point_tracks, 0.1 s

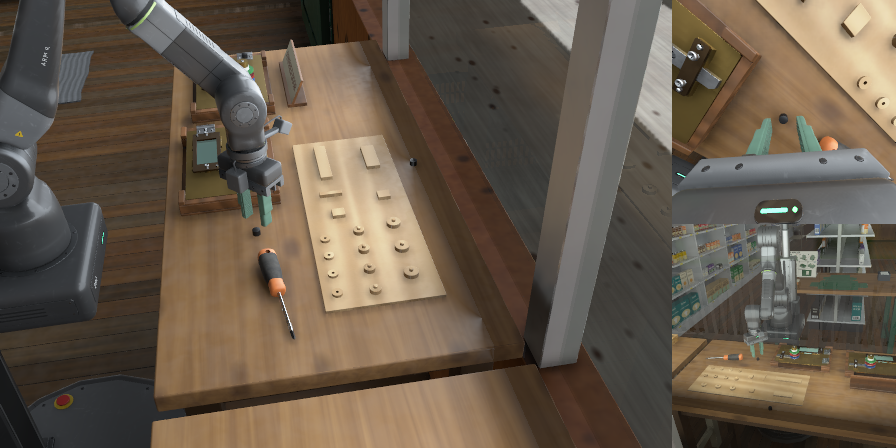R -145 -17 1306, 5 79 61, 81 33 -49, 35. Base. Camera 815, -4 -79 -61
0: (247.5, 157.6, 1.233)
1: (244.2, 208.6, 1.320)
2: (267.0, 218.4, 1.293)
base: (0.000, 0.000, 0.000)

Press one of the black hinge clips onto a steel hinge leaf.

0: (246.5, 166.5, 1.242)
1: (244.4, 217.2, 1.327)
2: (264.5, 226.0, 1.303)
